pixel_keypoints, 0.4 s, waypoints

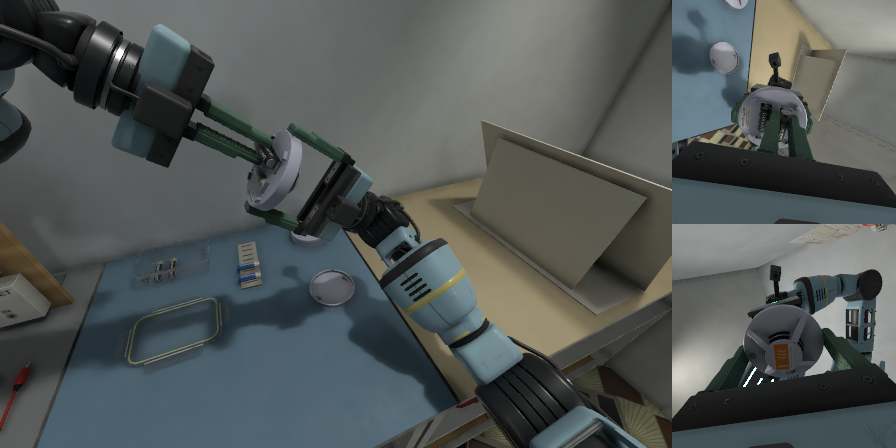R -73 -63 331, -72 -29 -63, -55 79 28, 99. L -94 -91 318, 72 28 63, 57 -76 -31, 13. Base. Camera 472, 0 -79 -61

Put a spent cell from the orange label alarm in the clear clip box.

R508471501463364507419476495 L252271480387367499379388484 B500500500
